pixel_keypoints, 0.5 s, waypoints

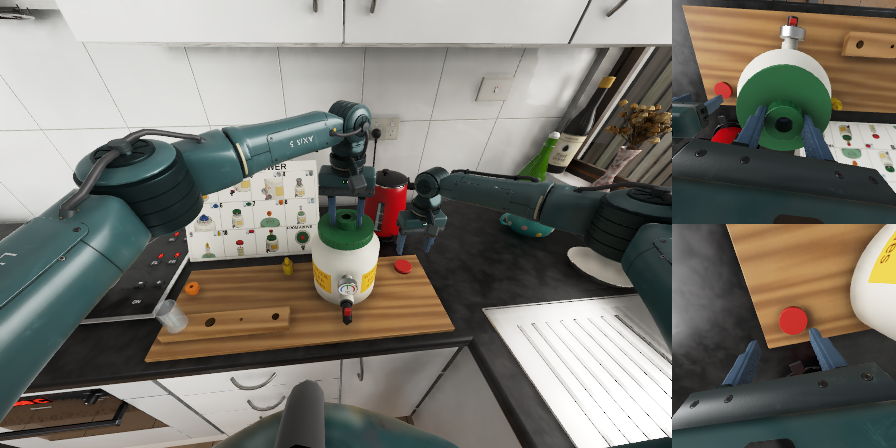R 221 69 642, 0 79 61, -99 6 -8, 69. L 23 -11 514, 0 79 61, -100 -5 7, 48. Base. Camera 535, 0 -80 -61

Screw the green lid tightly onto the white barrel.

R584484507590533506561536506 L510418510497488513521493504 B500500500
